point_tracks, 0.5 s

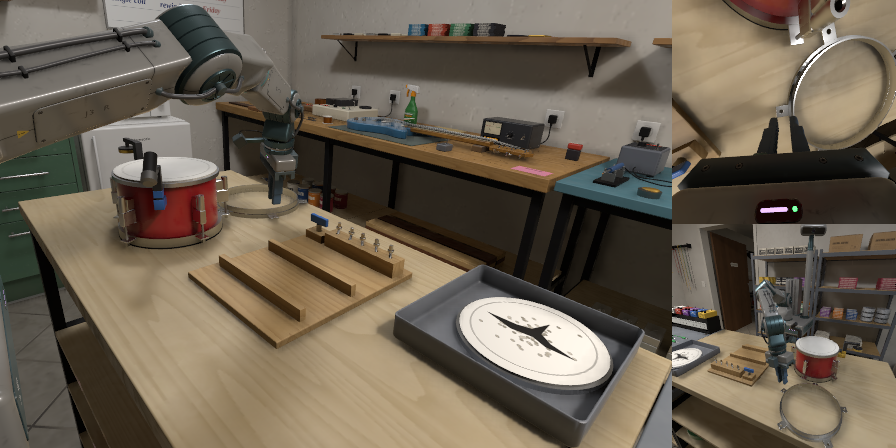R -148 -66 997, -14 83 53, -44 -53 72, 16. Base. Camera 381, 6 -93 -37
0: (276.9, 149.3, 0.933)
1: (276.0, 199.3, 0.984)
2: (271.1, 192.1, 1.010)
base: (0.000, 0.000, 0.000)

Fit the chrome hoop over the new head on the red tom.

0: (276.6, 150.6, 0.935)
1: (277.5, 203.2, 0.977)
2: (269.1, 190.6, 1.021)
